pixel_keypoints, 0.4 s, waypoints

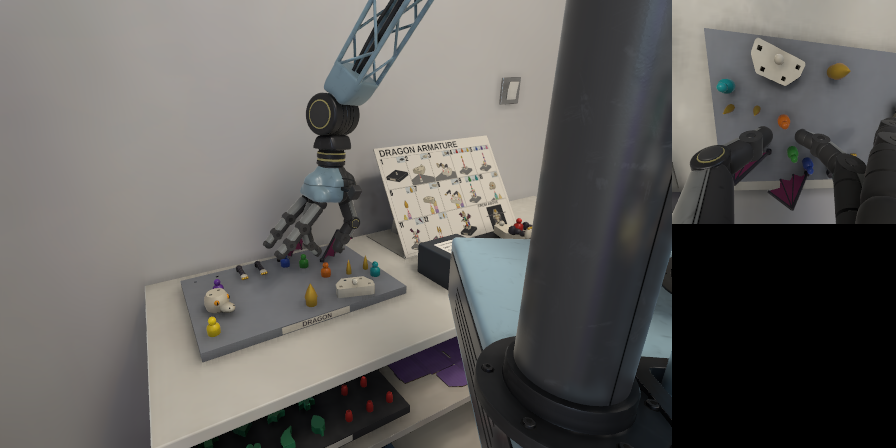R -19 47 815, -5 96 29, -87 10 -49, 29, tips 0 -27 176, 30 122 159, 0 25 178, -30 124 157. Camera 409, -4 -94 -34

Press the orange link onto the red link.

R491459503499535505478540501t500501500i500503497m500500500r500499501
